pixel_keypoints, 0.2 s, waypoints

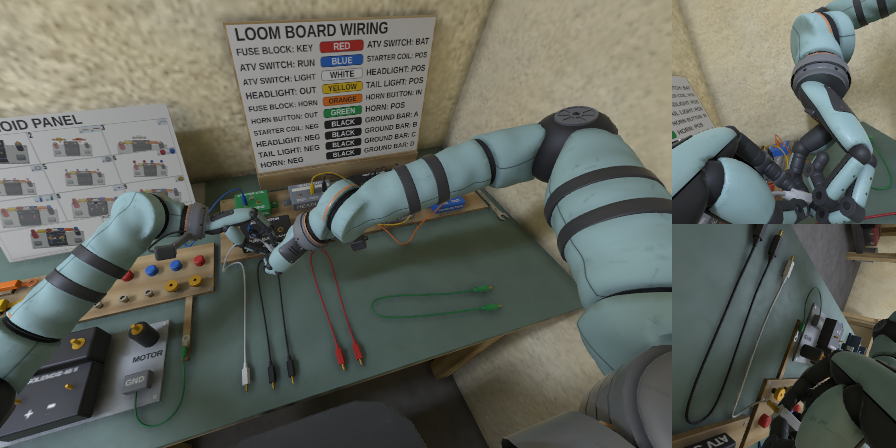R -118 55 522, -46 -2 89, -63 72 -31, 0, tips 14 30 90, 15 48 91, 6 38 52. L -126 42 507, 61 67 42, -72 69 -8, 1, tips 13 -30 104, 13 -49 105, 6 -37 59. Base. Head -16 43. Camera 545, 3 -67 -74

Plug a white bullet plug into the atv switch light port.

R459555500t501502499i500498500m500500500 L383464500430536500436528499t501490496i502512495m500500498 B500500500 E499500
